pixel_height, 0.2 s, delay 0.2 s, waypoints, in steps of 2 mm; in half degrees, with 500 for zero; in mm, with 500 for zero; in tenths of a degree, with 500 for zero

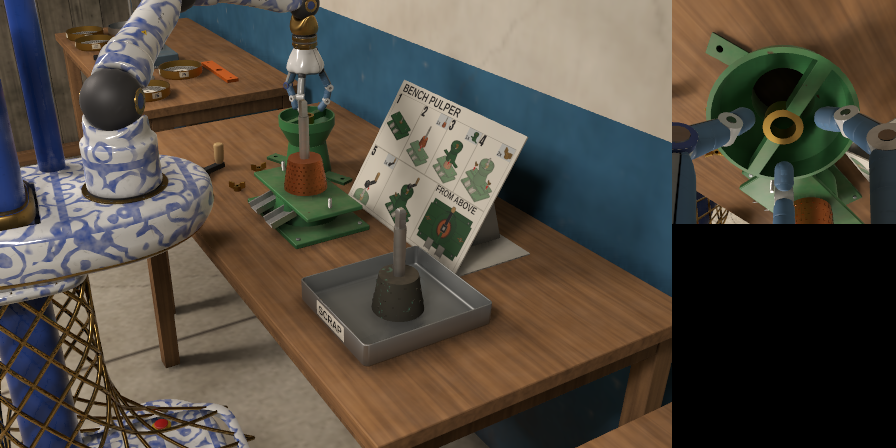R -79 615 1807, 0 100 -1, 76 0 -65, 57, tips 0 -36 147, 32 19 147, -32 19 147. Base. Camera 1564, -1 46 89, 100 1 0

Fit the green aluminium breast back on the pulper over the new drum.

R306117460500500500485t500508500i493495500m507496500 B500500500
